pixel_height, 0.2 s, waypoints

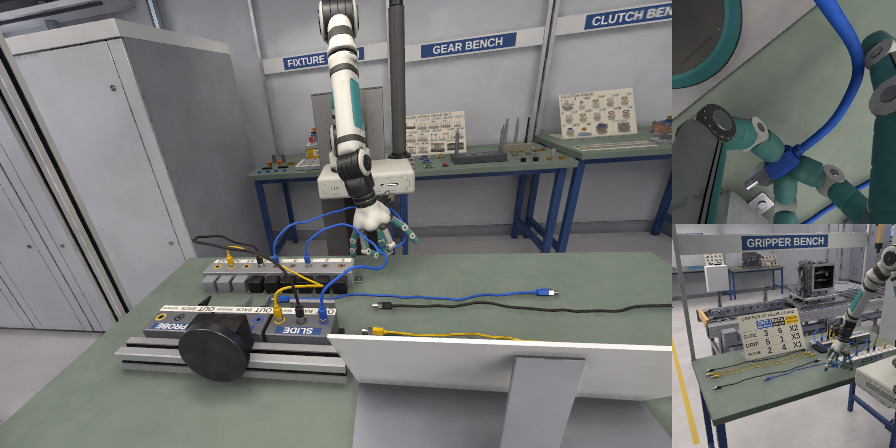R 83 423 729, 24 97 -4, -15 0 -99, 11, tips 0 -14 133, 89 -29 145, 7 11 132, -7 12 132, -89 -29 145. Base. Camera 473, -4 41 91, 99 11 0

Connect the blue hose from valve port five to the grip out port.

R375256047500500500489t500511492i500500500m495491492r505491493l500500500
